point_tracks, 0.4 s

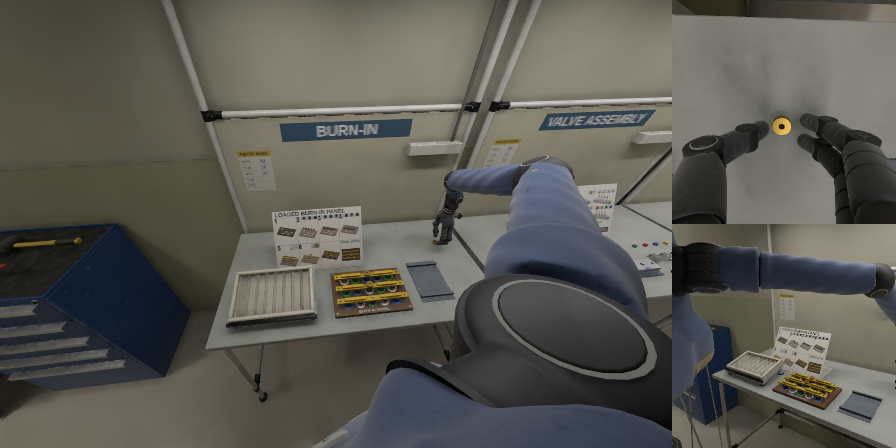R 556 76 1220, 0 77 64, 7 63 -77, 38, tips 0 -31 176, 15 30 178, -15 29 178. Base. Camera 889, 0 -77 -64
0: (444.0, 219.7, 1.144)
1: (434.9, 233.3, 1.242)
2: (439.5, 240.6, 1.198)
3: (0.000, -0.031, 0.176)
4: (0.015, 0.030, 0.178)
5: (-0.015, 0.029, 0.178)
base: (0.000, 0.000, 0.000)

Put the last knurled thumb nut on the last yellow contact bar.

0: (442.8, 220.0, 1.148)
1: (433.9, 233.5, 1.247)
2: (438.4, 240.8, 1.202)
3: (0.000, -0.030, 0.176)
4: (0.015, 0.030, 0.177)
5: (-0.015, 0.030, 0.178)
